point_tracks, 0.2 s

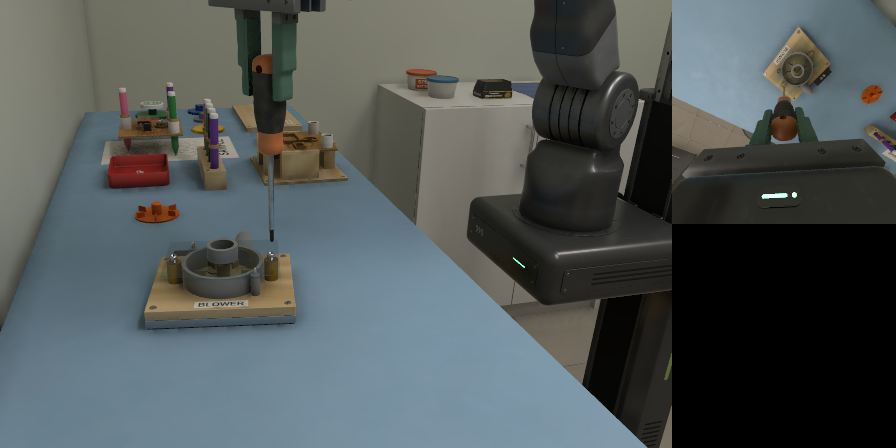R -69 -140 619, -2 92 39, -80 -25 54, 31. Base. Camera 1172, 3 -92 -38
0: (263.7, -45.4, 0.572)
1: (285.3, 87.7, 0.605)
2: (247.9, 81.1, 0.633)
base: (0.000, 0.000, 0.000)

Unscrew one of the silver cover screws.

0: (263.9, -34.9, 0.576)
1: (281.7, 96.2, 0.612)
2: (251.6, 90.5, 0.634)
